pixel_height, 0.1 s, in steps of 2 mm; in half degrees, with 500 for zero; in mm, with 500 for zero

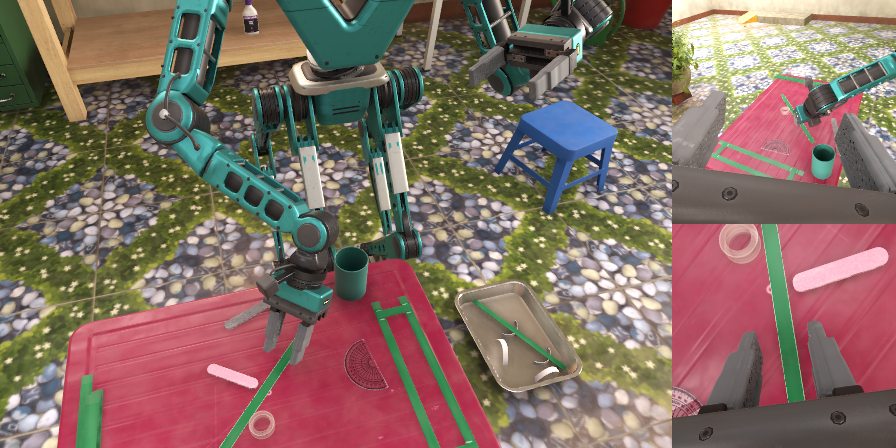R -85 739 451, -26 83 -49, -88 0 47, 40. L 250 376 680, -73 19 -66, -62 24 75, 94. Camera 1275, 0 70 71, 100 0 0

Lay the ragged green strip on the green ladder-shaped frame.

R282349266 L504079449
